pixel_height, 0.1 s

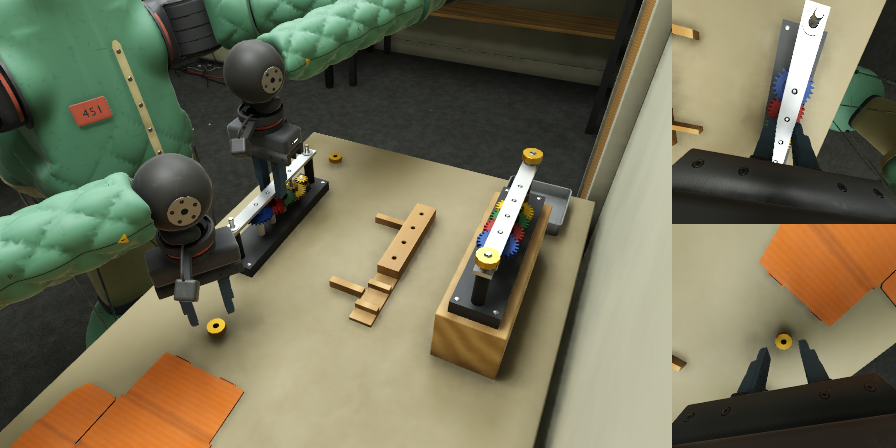R -202 555 459, 0 100 0, -91 0 -41, 40. L -131 522 694, 0 100 0, -88 0 47, 21. Camera 606, -3 66 75, 100 5 0

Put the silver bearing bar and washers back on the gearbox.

R210308051 L272187084500500500513
